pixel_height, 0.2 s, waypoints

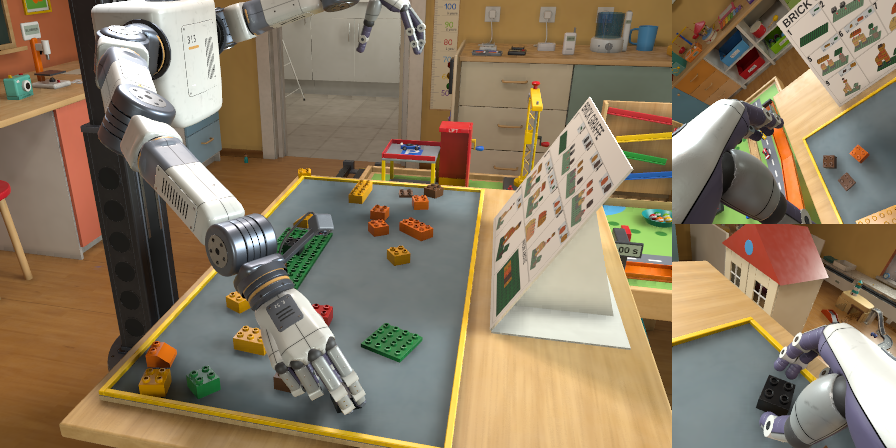R 2 487 606, 44 90 -6, 28 -20 -94, 43, tips 15 18 124, 24 76 125, 7 76 125, -10 40 66, -22 39 59. L 106 180 1302, 0 100 0, -97 0 25, 96, tips 15 12 123, 21 -106 124, 4 -106 125, -13 -107 122, -28 -104 102. Camera 517, -1 40 91, 100 1 0

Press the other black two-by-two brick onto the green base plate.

R343389028500500500490t500505500i500495500m500495500r500500500l500500500 L388047336
